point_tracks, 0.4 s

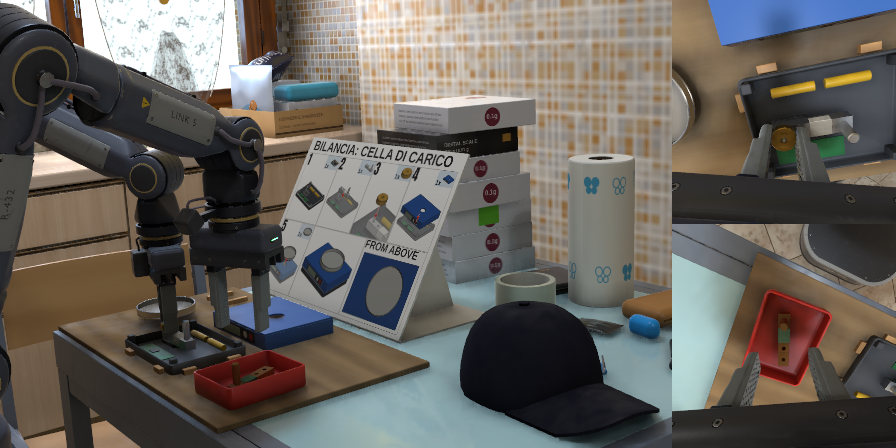R -120 120 1224, 6 98 20, -90 -4 44, 48. L -249 146 1441, 6 98 20, 33 17 -93, 22. Base. Camera 465, -5 -98 -20
0: (233.5, 225.5, 1.200)
1: (263.9, 320.1, 1.209)
2: (218.4, 315.7, 1.239)
10: (160.7, 242.3, 1.417)
11: (170.7, 324.3, 1.422)
12: (166.0, 316.8, 1.461)
base: (0.000, 0.000, 0.000)

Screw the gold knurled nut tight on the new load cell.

10: (160.6, 242.1, 1.417)
11: (168.3, 322.1, 1.432)
12: (168.2, 318.3, 1.451)
